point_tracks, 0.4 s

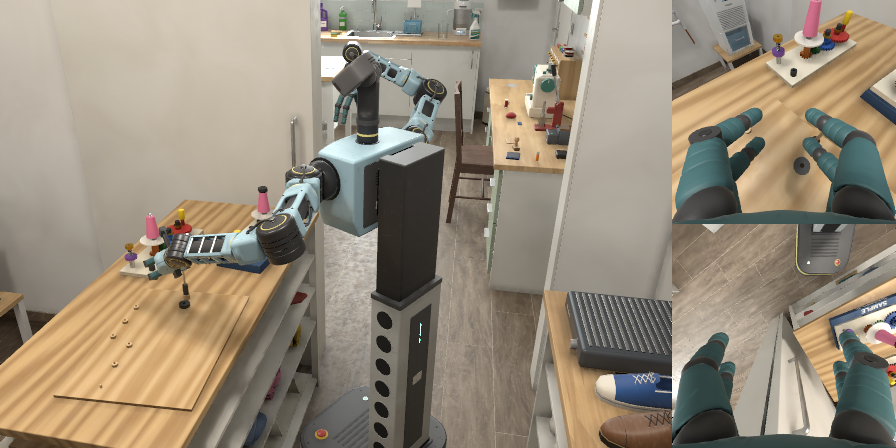R 57 -386 2143, 1 90 43, -67 33 -67, 112, tips 19 -66 131, 19 66 131, -19 66 131, -19 -66 131. L -481 122 1683, -45 25 85, 82 -26 51, 44, tips 19 30 131, 19 -30 131, -19 -30 131, -19 30 131. Base. Camera 979, -1 -90 -43
0: (351.3, 80.8, 2.091)
1: (362.9, 110.9, 2.187)
2: (338.8, 118.5, 2.099)
3: (0.019, -0.066, 0.131)
4: (0.019, 0.066, 0.131)
5: (-0.019, 0.066, 0.131)
6: (-0.019, -0.066, 0.131)
10: (172.6, 257.7, 1.581)
11: (174.0, 263.2, 1.700)
12: (152.0, 269.9, 1.667)
13: (0.019, 0.030, 0.131)
14: (0.019, -0.030, 0.131)
15: (-0.019, -0.030, 0.131)
16: (-0.019, 0.030, 0.131)
base: (0.000, 0.000, 0.000)

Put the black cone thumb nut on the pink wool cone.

0: (351.1, 80.8, 2.092)
1: (362.8, 111.0, 2.187)
2: (338.6, 118.5, 2.100)
10: (173.5, 267.6, 1.575)
11: (176.7, 271.1, 1.695)
12: (154.3, 277.3, 1.666)
